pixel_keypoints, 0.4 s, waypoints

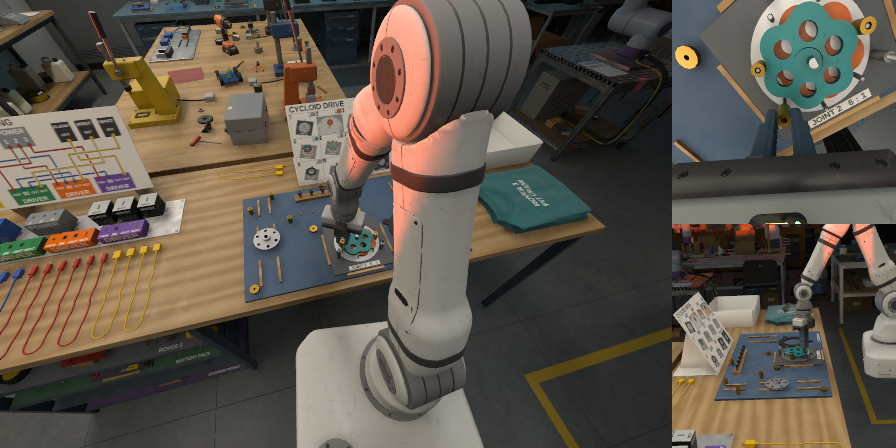R 20 47 746, 0 61 79, 97 21 -16, 14. Base. Head -6 52. Camera 708, 0 -62 -79

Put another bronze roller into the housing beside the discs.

R507486505502522503509524506 B500500500 E496499
